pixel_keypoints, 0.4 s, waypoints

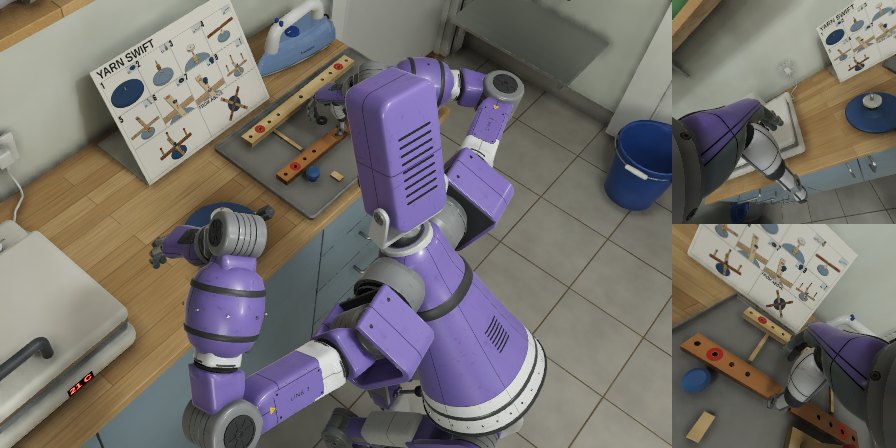R -23 -248 1906, -8 61 79, -78 -53 33, 66, tips 15 6 124, 24 87 126, 6 87 126, -10 40 66. L -244 77 1335, -8 60 80, 86 44 -25, 96, tips 15 12 123, 21 -106 124, 4 -106 125, -13 -107 122. Base. Camera 1465, 8 -60 -80

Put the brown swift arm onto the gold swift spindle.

R494306516505373515477345516t500500500i499500500m500500500r500500499 L353503500 B500500500
